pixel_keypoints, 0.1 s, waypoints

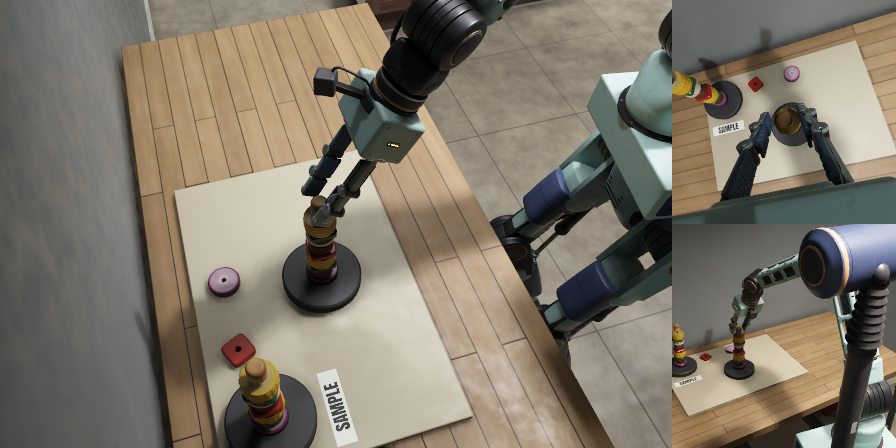R -20 -35 777, -48 61 63, -28 -79 55, 42. Base. Camera 844, 0 -58 -82

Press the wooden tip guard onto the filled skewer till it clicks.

R530365498490486498478433498 B500499500
